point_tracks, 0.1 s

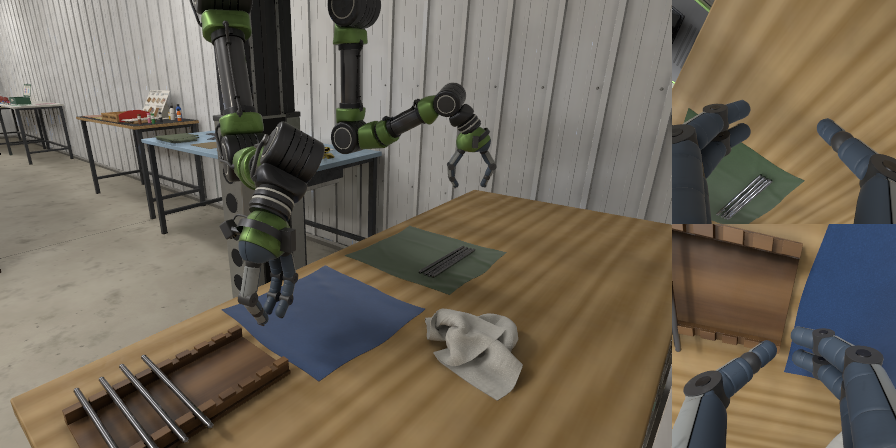R -100 128 629, -2 96 29, 46 -25 85, 13, tips 0 -15 145, 12 15 147, -12 14 146. L 378 -120 1197, 1 94 34, 99 4 -14, 60, tips 0 39 146, 12 -38 147, -12 -38 147. Base. Camera 1279, -1 -94 -34
0: (265.0, 232.6, 0.593)
1: (260.9, 313.9, 0.615)
2: (273.9, 304.5, 0.643)
3: (0.000, -0.015, 0.145)
4: (0.012, 0.015, 0.147)
5: (-0.012, 0.014, 0.146)
10: (472.5, 137.8, 1.156)
11: (483.1, 180.9, 1.191)
12: (454.0, 180.3, 1.202)
13: (0.000, 0.039, 0.146)
14: (0.012, -0.038, 0.147)
15: (-0.012, -0.038, 0.147)
base: (0.000, 0.000, 0.000)

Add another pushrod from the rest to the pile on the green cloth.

0: (221.0, 247.0, 0.560)
1: (215.4, 332.2, 0.581)
2: (233.5, 322.8, 0.606)
4: (0.012, 0.014, 0.147)
